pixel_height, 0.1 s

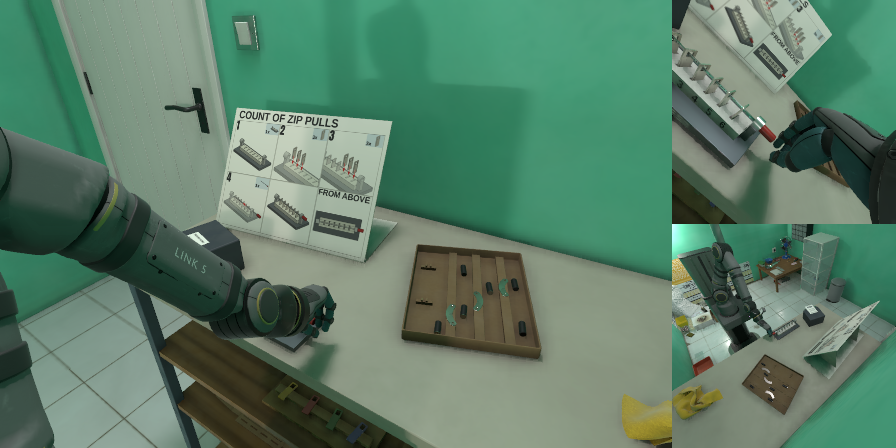R -54 462 504, 11 97 22, 53 -25 81, 4, tips 13 31 104, 17 49 105, 3 47 105. Base. Camera 507, -3 48 88, 100 5 0

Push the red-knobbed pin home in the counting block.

R314325046500500500497t500504499i500498500m500499500 B500500500
